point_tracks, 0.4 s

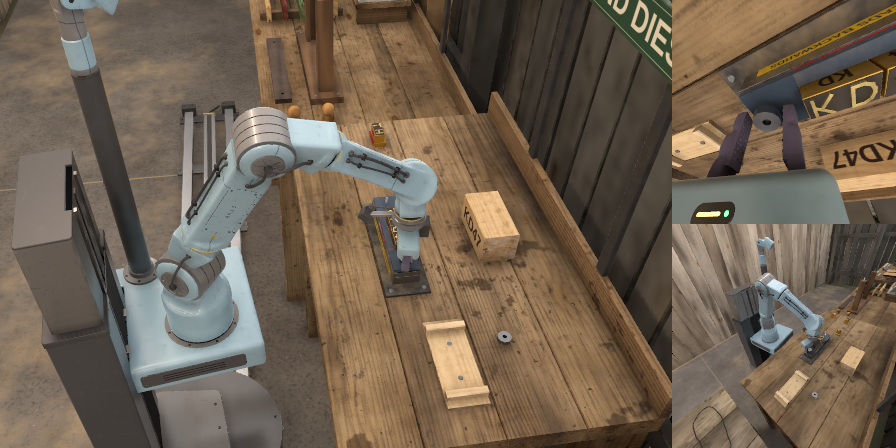R 148 59 1426, 0 73 68, 7 -68 73, 36. Base. Camera 1084, 0 -73 -68
0: (408.9, 208.8, 1.344)
1: (404.6, 260.1, 1.405)
2: (404.3, 241.3, 1.446)
base: (0.000, 0.000, 0.000)

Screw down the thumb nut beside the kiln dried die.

0: (402.6, 210.5, 1.340)
1: (408.7, 258.9, 1.408)
2: (388.3, 245.8, 1.436)
